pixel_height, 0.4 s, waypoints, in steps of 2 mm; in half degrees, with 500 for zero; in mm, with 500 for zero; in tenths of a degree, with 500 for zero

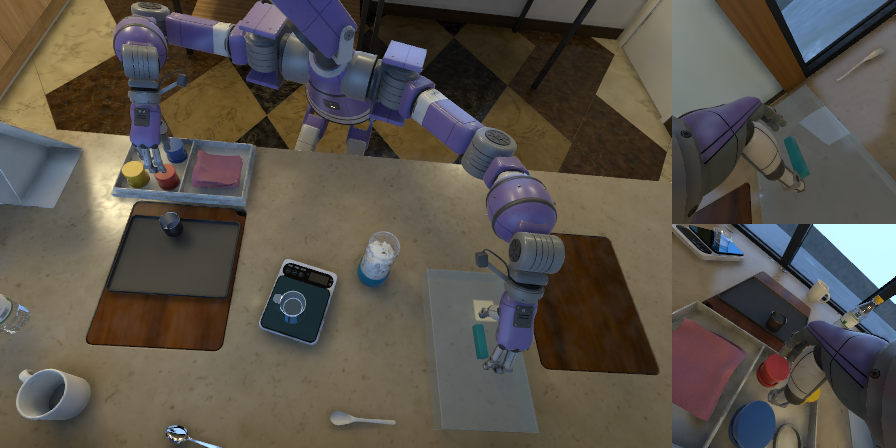R -368 764 614, 0 100 0, -3 0 -100, 57, tips 15 11 124, 24 82 125, 6 82 126, -10 41 64. L 379 747 176, 0 100 0, 4 0 100, 88, tips 15 5 124, 24 -98 126, 7 -98 125, -10 -40 66. Base. Camera 1697, 8 86 50, 100 -9 0

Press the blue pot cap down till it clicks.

R168137468501501500499t500500500i500500500m500500500r500500500 L487338475500500500499t500500500i499500499r500500500 B500500500
